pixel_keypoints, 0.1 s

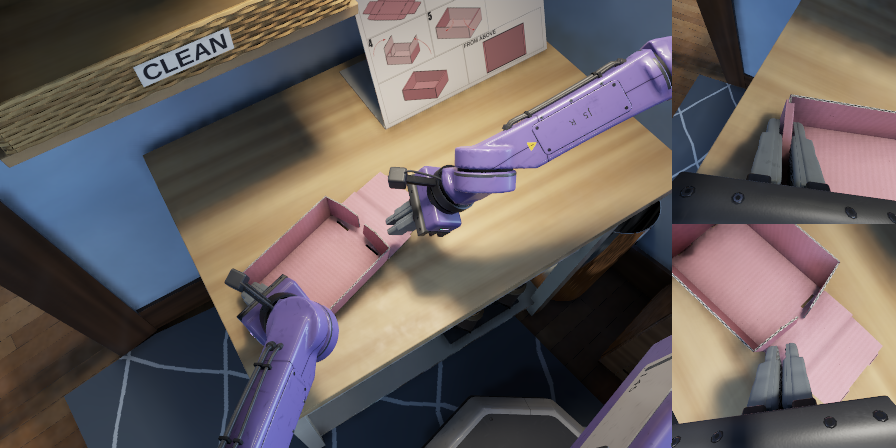R 101 2 847, -46 36 81, -15 -93 33, 7. L -135 119 851, -44 -9 89, 71 -65 28, 12. Base. Camera 1618, -5 -48 -88

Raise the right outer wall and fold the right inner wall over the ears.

R628475502575516501575498499 L446631511424600507413613508 B500500500
